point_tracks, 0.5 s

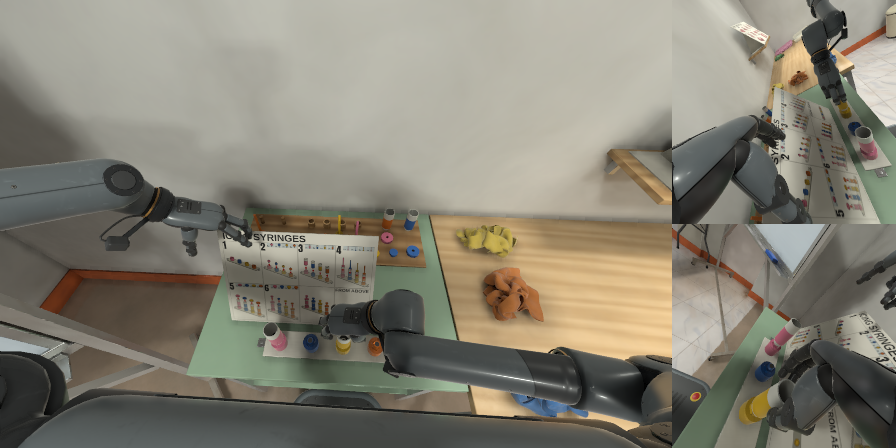R 17 271 609, 1 61 80, -97 -18 15, 44, tips 17 17 123, 26 77 125, 6 77 124, -13 40 66. L -260 47 561, 0 61 79, -96 23 -18, 96, tips 17 12 122, 29 -106 123, 6 -107 125, -13 -40 66. Base. Camera 786, 0 -62 -79
0: (342.8, 319.5, 0.514)
1: (354.7, 337.5, 0.604)
2: (329.3, 331.0, 0.614)
3: (0.017, 0.017, 0.123)
4: (0.026, 0.077, 0.125)
5: (0.006, 0.077, 0.124)
6: (-0.013, 0.040, 0.066)
10: (195.8, 208.8, 0.467)
11: (192.2, 250.5, 0.551)
12: (245.8, 237.7, 0.572)
13: (0.017, 0.012, 0.122)
14: (0.029, -0.106, 0.123)
15: (0.006, -0.107, 0.125)
16: (-0.013, -0.040, 0.066)
base: (0.000, 0.000, 0.000)

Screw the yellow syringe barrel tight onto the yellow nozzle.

0: (344.1, 318.7, 0.514)
1: (351.4, 324.2, 0.623)
2: (333.7, 344.5, 0.594)
3: (0.017, 0.016, 0.123)
4: (0.027, 0.077, 0.125)
10: (195.8, 208.7, 0.467)
11: (192.1, 250.5, 0.551)
12: (245.7, 237.7, 0.572)
13: (0.017, 0.013, 0.122)
14: (0.029, -0.106, 0.124)
